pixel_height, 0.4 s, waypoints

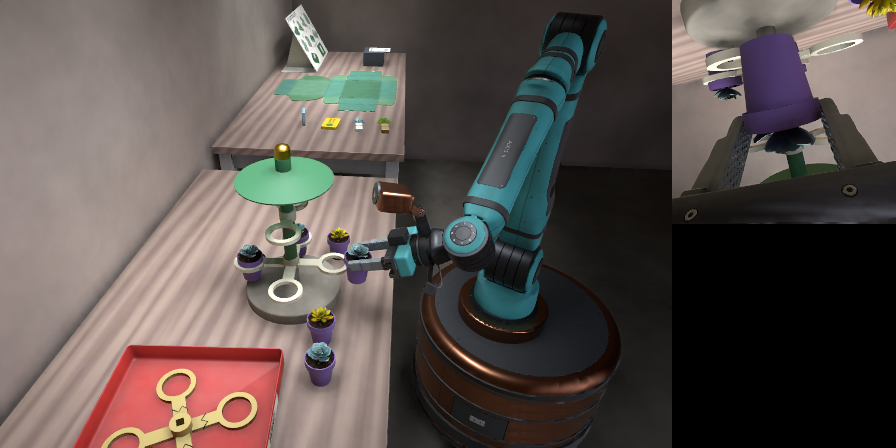R 41 594 764, -89 34 30, -32 -1 -95, 57. Base. Camera 747, -1 56 83, 100 1 0

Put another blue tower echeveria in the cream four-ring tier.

R346234168503500519498
